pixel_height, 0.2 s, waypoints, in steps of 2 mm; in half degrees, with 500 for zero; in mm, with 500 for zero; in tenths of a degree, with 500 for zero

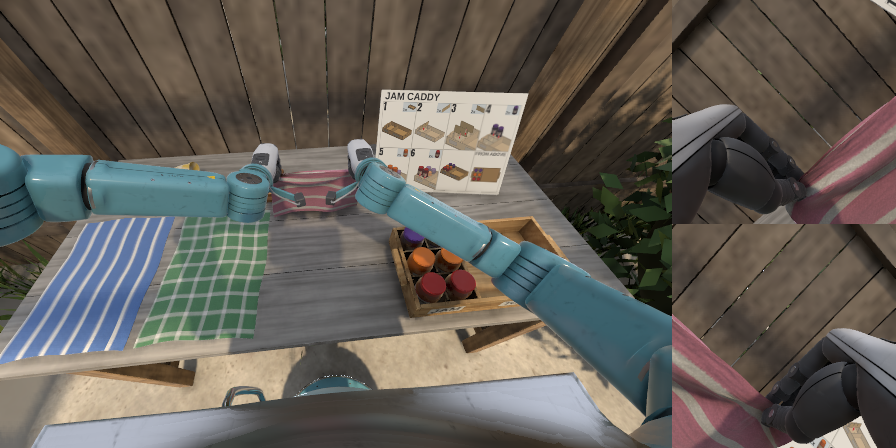R 45 410 490, -4 85 52, -7 -52 85, 0, tips 15 33 124, 21 46 124, 4 45 125. L -151 409 473, -4 85 52, 7 52 -85, 0, tips 15 -35 125, 21 -49 125, 5 -49 126. Base. Camera 1395, 0 80 60, 100 0 0

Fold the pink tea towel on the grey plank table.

R352166493501500500501t504533484i497479489m501491494 L275170494500500500500t504464483i497523488m501511493
